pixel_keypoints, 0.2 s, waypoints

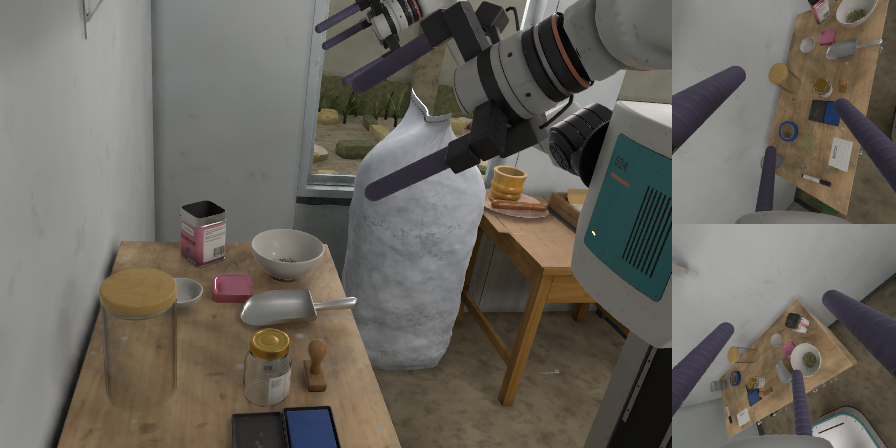R -8 -348 1160, -88 47 9, -15 -46 87, 116. L 55 -77 562, -71 32 63, 70 19 69, 116. Camera 617, 12 -90 -42

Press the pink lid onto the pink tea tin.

hold
